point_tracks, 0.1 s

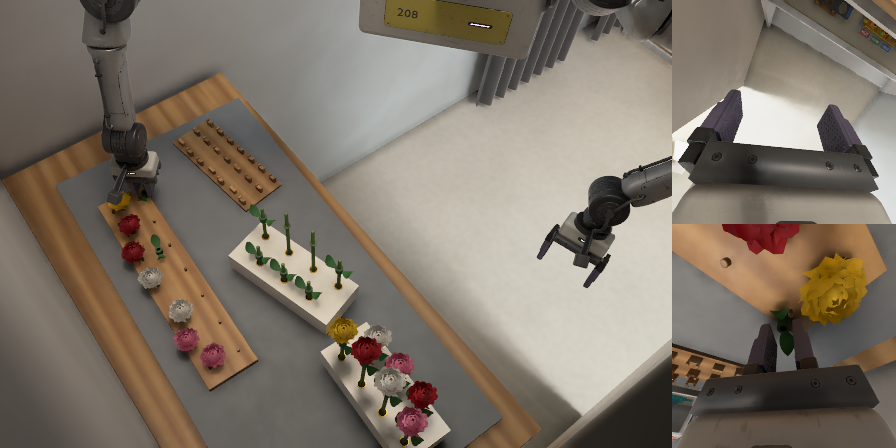R -445 -87 1533, -2 53 85, -100 -6 2, 23. L 470 83 1351, -23 73 65, -79 -53 31, 94. Base. Camera 2131, 2 -54 -84
0: (129.8, 153.0, 1.431)
1: (151.6, 185.9, 1.532)
2: (133.2, 184.8, 1.533)
10: (594.1, 220.7, 1.273)
11: (541.0, 248.7, 1.369)
12: (591.4, 279.2, 1.333)
base: (0.000, 0.000, 0.000)

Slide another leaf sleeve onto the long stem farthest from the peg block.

0: (131.0, 155.9, 1.440)
1: (152.5, 188.4, 1.541)
2: (134.2, 187.2, 1.542)
10: (593.9, 220.6, 1.273)
11: (540.8, 248.6, 1.369)
12: (591.2, 279.1, 1.333)
